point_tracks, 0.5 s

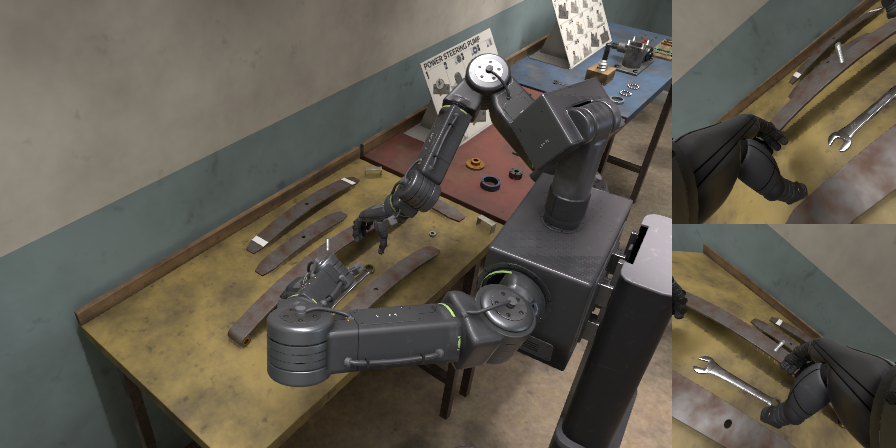R 76 44 1396, -8 83 55, -74 -42 53, 54, tips 13 6 105, 18 72 106, 3 73 105, -10 73 102, -23 75 92. L -60 182 1317, 7 74 67, 74 42 -53, 54, tips 13 -6 105, 18 -72 106, 3 -73 105, -10 -73 102, -23 -75 92. Base. Camera 1038, 1 -79 -61
0: (374.5, 196.9, 1.331)
1: (381.2, 249.4, 1.376)
2: (356.2, 235.2, 1.416)
3: (0.013, 0.006, 0.105)
4: (0.018, 0.072, 0.106)
5: (0.003, 0.073, 0.105)
6: (-0.010, 0.073, 0.102)
7: (-0.023, 0.075, 0.092)
10: (301.1, 269.4, 1.236)
11: (319.6, 316.3, 1.297)
12: (295.0, 299.3, 1.337)
13: (0.013, -0.006, 0.105)
14: (0.018, -0.072, 0.106)
15: (0.003, -0.073, 0.105)
16: (-0.010, -0.073, 0.102)
17: (-0.023, -0.075, 0.092)
base: (0.000, 0.000, 0.000)

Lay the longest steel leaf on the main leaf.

0: (375.0, 196.5, 1.332)
1: (381.7, 248.9, 1.378)
2: (356.7, 234.8, 1.417)
3: (0.012, 0.006, 0.105)
4: (0.018, 0.073, 0.106)
7: (-0.023, 0.074, 0.092)
10: (301.7, 268.8, 1.237)
11: (320.1, 315.7, 1.298)
12: (295.5, 298.7, 1.338)
14: (0.018, -0.073, 0.106)
15: (0.003, -0.072, 0.105)
17: (-0.023, -0.074, 0.092)
base: (-0.050, -0.087, 0.035)
